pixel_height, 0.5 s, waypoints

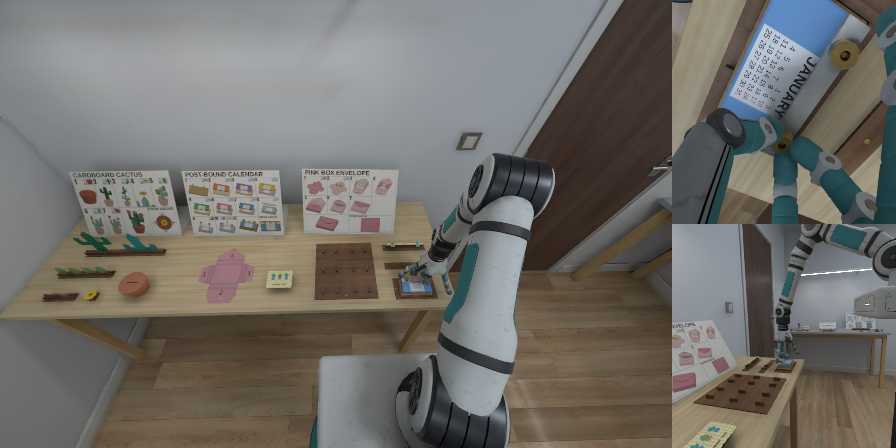R 350 889 499, 0 100 0, 39 0 92, 10, tips 0 -14 146, 91 -30 144, 8 9 146, -7 11 146, -95 -31 143. Base. Camera 936, 0 75 66, 100 0 0

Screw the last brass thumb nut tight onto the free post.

R424276046500620501490t500508495i498501501m497495497r503492495l495498496 B500500500
